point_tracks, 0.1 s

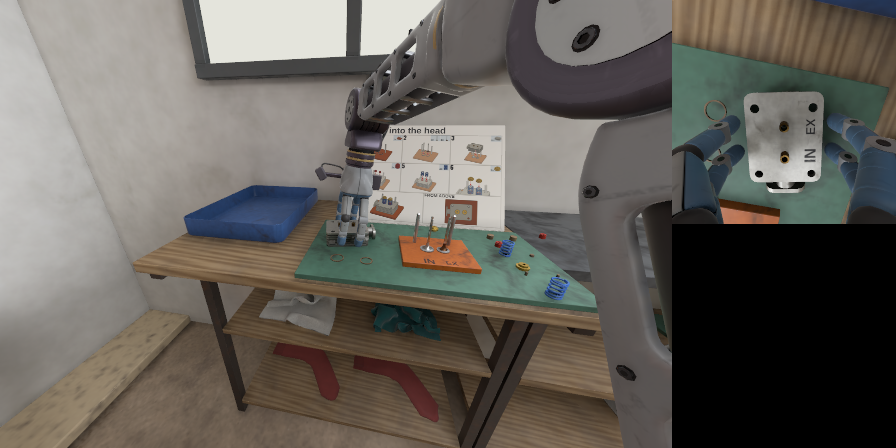R 28 12 533, -14 91 38, -4 -39 92, 94, tips 18 -55 147, 18 55 146, -18 55 146, -18 -55 146. Base. Camera 261, 0 -92 -40
0: (355.5, 178.2, 0.487)
1: (349.2, 239.1, 0.481)
2: (345.0, 219.2, 0.585)
3: (0.018, -0.055, 0.147)
4: (0.018, 0.055, 0.146)
5: (-0.018, 0.055, 0.146)
6: (-0.018, -0.055, 0.146)
base: (0.000, 0.000, 0.000)

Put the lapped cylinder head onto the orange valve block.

0: (355.5, 178.1, 0.487)
1: (348.9, 237.2, 0.488)
2: (345.2, 220.4, 0.577)
3: (0.018, -0.045, 0.146)
4: (0.018, 0.045, 0.146)
5: (-0.018, 0.045, 0.146)
6: (-0.018, -0.045, 0.146)
